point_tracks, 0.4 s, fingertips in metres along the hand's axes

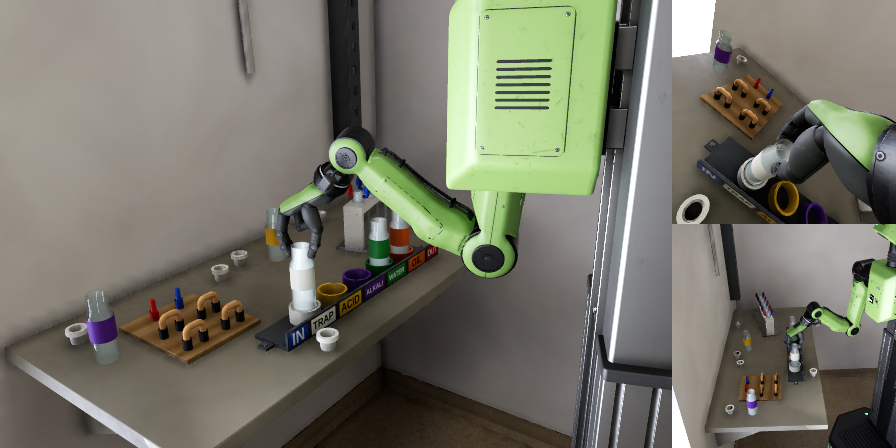R -65 49 1114, 3 94 33, -87 -14 48, 28, tips 15 26 124, 24 69 125, 6 69 125, -10 43 56. Base. Camera 1344, -4 -94 -33
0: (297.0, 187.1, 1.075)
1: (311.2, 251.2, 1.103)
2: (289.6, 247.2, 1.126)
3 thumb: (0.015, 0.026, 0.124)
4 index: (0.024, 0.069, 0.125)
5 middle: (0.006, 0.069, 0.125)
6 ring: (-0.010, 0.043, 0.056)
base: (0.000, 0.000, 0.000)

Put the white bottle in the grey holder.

0: (298.2, 201.3, 1.085)
1: (308.9, 263.9, 1.116)
2: (294.0, 260.9, 1.131)
3 thumb: (0.018, 0.047, 0.117)
4 index: (0.022, 0.057, 0.122)
5 middle: (0.006, 0.058, 0.121)
